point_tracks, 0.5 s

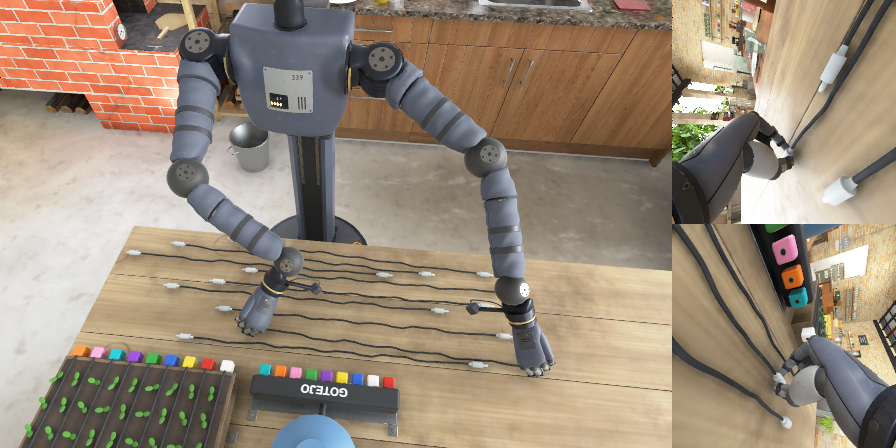R -229 266 1027, -58 45 68, -15 77 -63, 2, tips 14 34 124, 16 58 126, 6 44 65, -10 41 57, -22 41 52. L 486 348 968, 56 59 58, 14 -76 63, 0, tips 14 -37 125, 16 -61 126, 6 -44 66, -9 -41 58, -21 -40 52. Base. Camera 990, 1 -61 -79
0: (268.2, 311.7, 0.945)
1: (248.1, 321.5, 1.034)
2: (245.7, 329.3, 1.020)
3: (0.014, 0.034, 0.124)
4: (0.016, 0.058, 0.126)
5: (0.006, 0.044, 0.065)
6: (-0.010, 0.041, 0.057)
7: (-0.022, 0.041, 0.052)
10: (519.8, 345.5, 0.898)
11: (533.2, 361.4, 0.974)
12: (534.6, 369.6, 0.961)
13: (0.014, -0.037, 0.125)
14: (0.016, -0.061, 0.126)
15: (0.006, -0.044, 0.066)
16: (-0.009, -0.041, 0.058)
17: (-0.021, -0.040, 0.052)
base: (0.000, 0.000, 0.000)

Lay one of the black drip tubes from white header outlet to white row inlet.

0: (269.3, 310.3, 0.939)
1: (249.0, 320.4, 1.027)
2: (246.7, 327.7, 1.015)
3: (0.016, 0.041, 0.122)
4: (0.017, 0.049, 0.123)
5: (0.006, 0.045, 0.063)
6: (-0.011, 0.042, 0.056)
7: (-0.021, 0.041, 0.051)
10: (519.4, 343.9, 0.893)
11: (532.8, 359.7, 0.970)
12: (534.2, 367.8, 0.958)
13: (0.015, -0.046, 0.122)
14: (0.018, -0.050, 0.123)
15: (0.006, -0.045, 0.063)
16: (-0.010, -0.043, 0.056)
17: (-0.021, -0.042, 0.050)
